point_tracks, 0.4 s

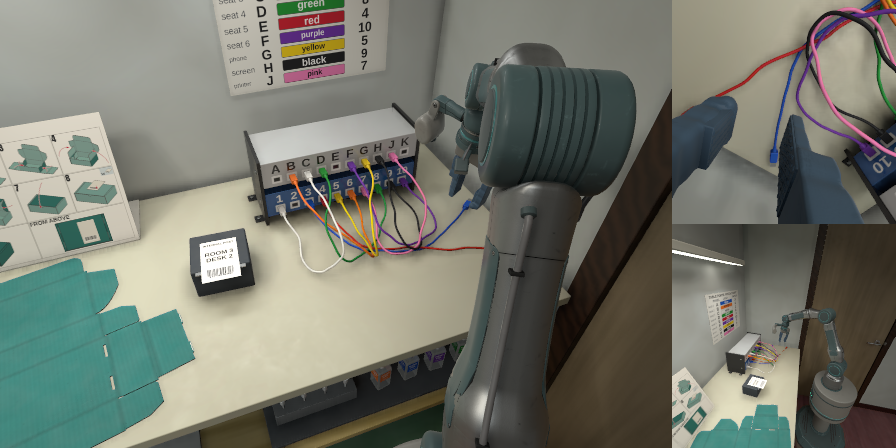R 256 -71 919, -1 61 79, -70 -57 43, 38. Base. Camera 724, -2 -75 -67
0: (471.5, 146.1, 0.824)
1: (468.5, 196.6, 0.906)
2: (445.7, 181.7, 0.932)
base: (0.000, 0.000, 0.000)

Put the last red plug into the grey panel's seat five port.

0: (507.3, 162.0, 0.828)
1: (500.7, 211.8, 0.908)
2: (482.6, 193.0, 0.940)
